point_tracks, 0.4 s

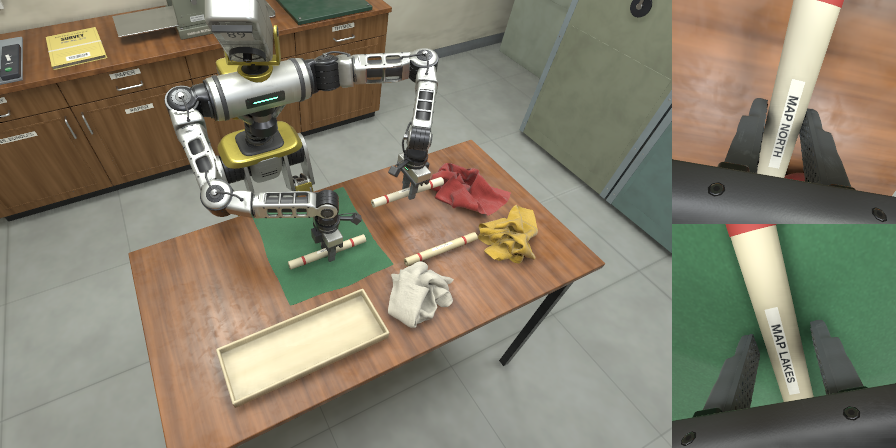R -25 83 1281, -1 65 76, 42 69 -59, 42. L 229 -102 1327, -1 65 76, -42 -70 58, 27. Base. Camera 1845, 1 -65 -76
0: (326.5, 224.7, 1.190)
1: (322.7, 242.9, 1.300)
2: (331.2, 257.9, 1.263)
10: (413.6, 161.9, 1.235)
11: (403.9, 185.9, 1.341)
12: (411.8, 195.7, 1.313)
base: (0.000, 0.000, 0.000)

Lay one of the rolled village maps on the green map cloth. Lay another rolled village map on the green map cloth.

0: (325.8, 220.8, 1.176)
1: (321.8, 239.1, 1.286)
2: (330.7, 254.9, 1.248)
10: (413.6, 161.8, 1.235)
11: (404.2, 186.2, 1.340)
12: (411.5, 195.3, 1.314)
